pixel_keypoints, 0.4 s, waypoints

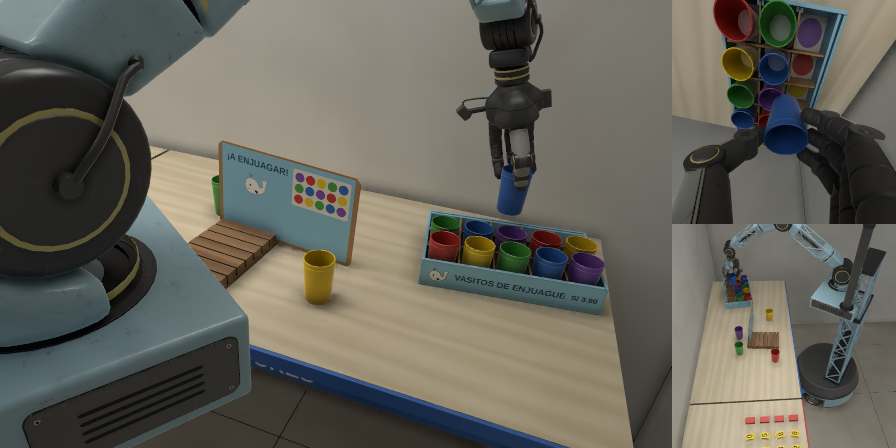R 355 -102 990, 21 87 44, 14 -47 87, 49, tips 0 -35 176, 30 30 177, 0 38 178, -30 30 177. Base. Camera 584, 5 -87 -49

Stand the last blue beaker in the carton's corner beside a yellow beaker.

R713335494720430510705413496t500504499i500501500m500492499r500500500 B500500500
